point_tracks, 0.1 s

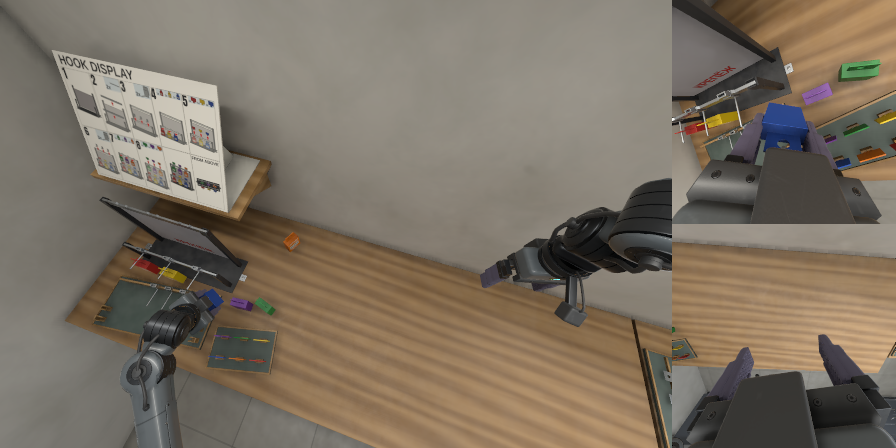R 363 119 526, 0 47 88, 100 6 -3, 94. L -380 233 755, -9 3 100, 62 78 3, 55. Head 4 62. Camera 947, 0 -47 -88
0: (555.3, 260.9, 0.420)
1: (482.9, 278.7, 0.527)
2: (539.2, 282.5, 0.524)
10: (187.2, 314.6, 0.635)
11: (215.1, 311.3, 0.756)
12: (198.9, 291.7, 0.754)
head: (0.068, 1.081)

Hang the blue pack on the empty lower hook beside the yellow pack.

0: (554.6, 260.7, 0.420)
1: (482.3, 278.5, 0.528)
2: (538.6, 282.3, 0.524)
10: (168.3, 319.6, 0.649)
11: (202.3, 313.7, 0.769)
12: (184.0, 298.0, 0.769)
